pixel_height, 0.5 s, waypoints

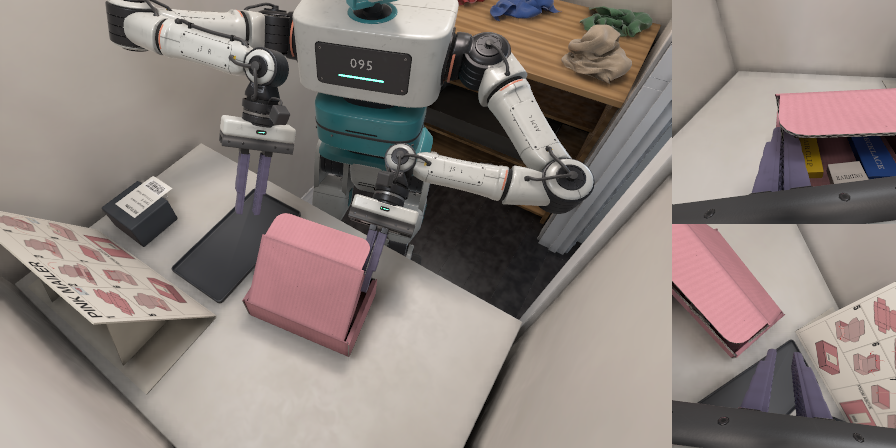R -192 595 490, -23 82 -53, -89 -39 -22, 22. L 27 687 365, -33 45 -83, -94 -7 33, 2. Base. Camera 800, -3 80 60, 100 3 0

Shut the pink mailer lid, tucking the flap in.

R272205229517438539534 L361284113500500501501 B500500500
